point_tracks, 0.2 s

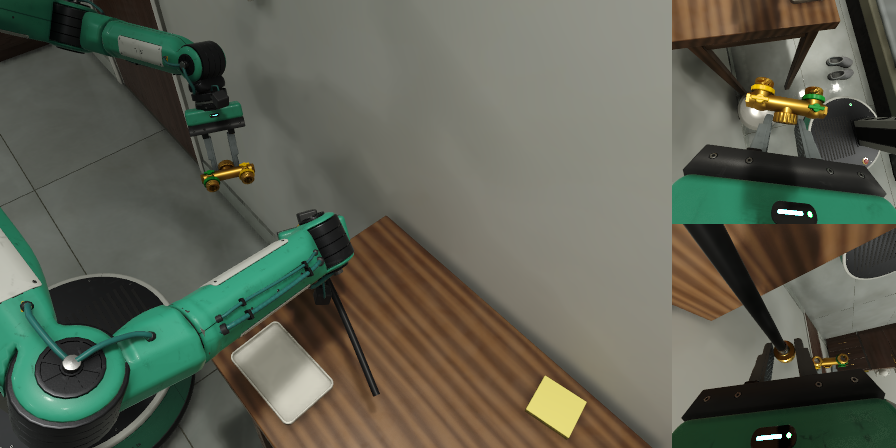R -55 18 953, -18 -5 98, -95 28 -16, 30. L -232 -126 1082, 14 91 38, -95 23 -20, 33. Camera 891, 0 -62 -78
0: (314.3, 237.5, 0.835)
1: (318.3, 228.8, 0.957)
2: (292.2, 236.3, 0.949)
10: (211.2, 105.9, 1.036)
11: (211.9, 165.6, 1.077)
12: (236.9, 160.4, 1.088)

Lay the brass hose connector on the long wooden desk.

0: (341.4, 256.2, 0.814)
1: (334.6, 246.6, 0.934)
2: (315.4, 253.4, 0.926)
10: (214.4, 110.7, 1.027)
11: (220.4, 170.1, 1.068)
12: (238.0, 165.7, 1.077)
